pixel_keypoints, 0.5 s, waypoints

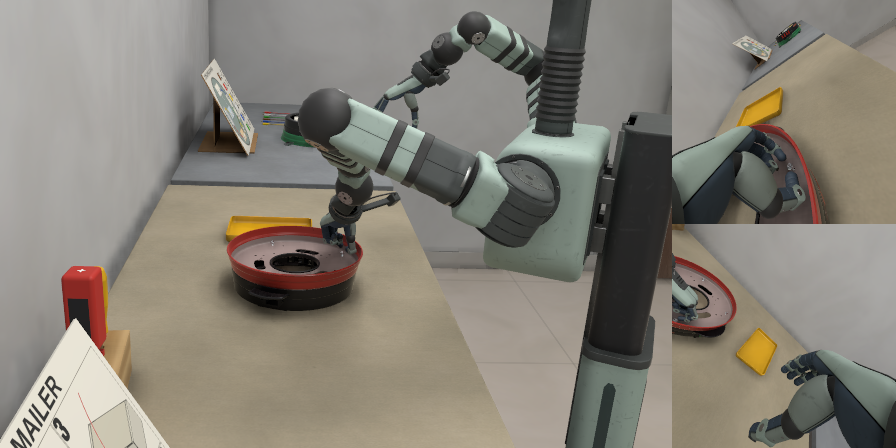R 135 -221 1661, -5 94 33, -99 -10 13, 70, tips 12 -2 104, 17 81 106, 3 81 105, -11 81 102. L 17 55 1512, 13 90 43, 51 31 -80, 9, tips 14 -24 90, 15 -55 91, 5 -36 62, -9 -34 56. Base. Camera 611, 5 -94 -33

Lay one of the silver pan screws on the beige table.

R563273500579355500537351500t500500500i500501500m500500500r500500500 L495464506506546508500540505t500500500i500500500m500500500r500499500 B500500500
